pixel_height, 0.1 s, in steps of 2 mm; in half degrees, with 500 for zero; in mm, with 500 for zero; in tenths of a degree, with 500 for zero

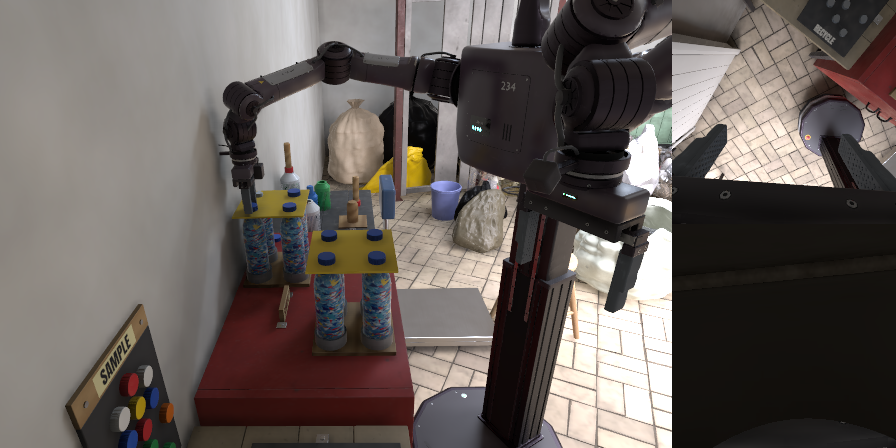R -249 463 1104, 0 100 0, 3 0 100, 48. L 263 293 451, 0 100 0, -48 0 88, 110. Base. Camera 1602, -2 43 90, 100 4 0

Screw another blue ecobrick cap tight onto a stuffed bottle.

R250204570500449500500 L565273654500500500500 B500500500
